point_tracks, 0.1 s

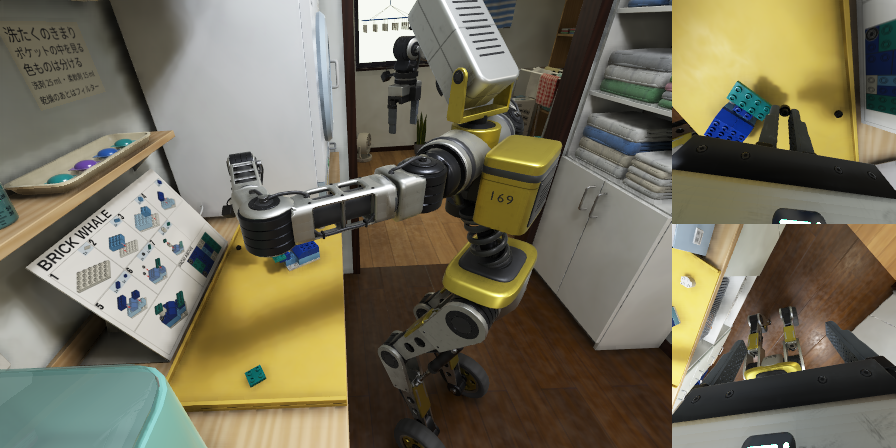R 210 -310 990, 6 84 53, 67 -43 61, 110. L -207 40 853, 6 84 53, -84 -25 48, 15. Base. Camera 571, -6 -84 -53
0: (404.4, 82.1, 0.926)
1: (390.7, 128.9, 0.951)
2: (413.1, 118.8, 1.030)
10: (249.2, 198.5, 0.789)
11: (253.5, 236.3, 0.861)
12: (262.8, 239.8, 0.845)
base: (0.000, 0.000, 0.000)

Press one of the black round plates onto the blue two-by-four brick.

0: (404.4, 82.1, 0.926)
1: (390.7, 128.9, 0.951)
2: (413.0, 118.8, 1.030)
10: (271.2, 193.6, 0.808)
11: (275.7, 231.9, 0.876)
12: (281.7, 233.2, 0.868)
